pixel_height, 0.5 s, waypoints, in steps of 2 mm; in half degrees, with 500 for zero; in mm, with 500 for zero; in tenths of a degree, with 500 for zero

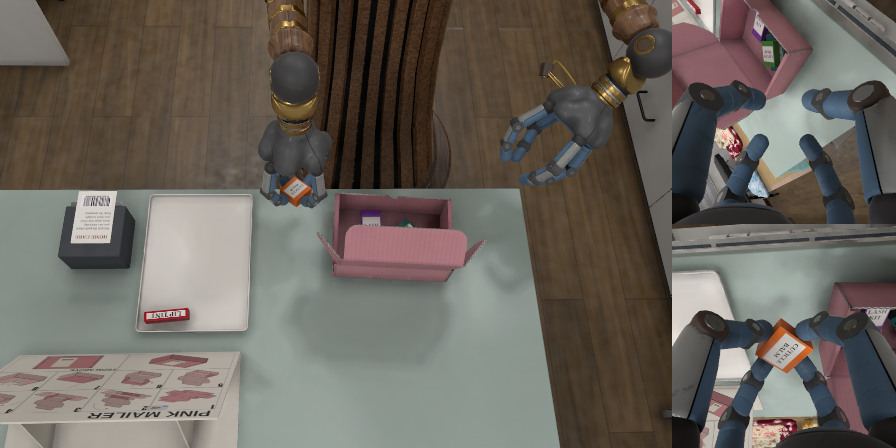R -41 1073 538, -1 98 -21, 68 -14 -72, 40, tips 0 -30 178, 30 0 178, -1 30 178, -30 -1 178. L 392 1005 563, -60 71 -38, 5 50 86, 60, tips 0 40 179, 40 0 179, 0 -40 179, -40 0 179. Base. Camera 2040, 3 92 40, 100 -4 0

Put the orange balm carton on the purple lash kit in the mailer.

R363205481512500499485t500510496i484498492m502484492r516500492 L522165517500500500501t500501500i501500500m499500500r500500501 B500500500
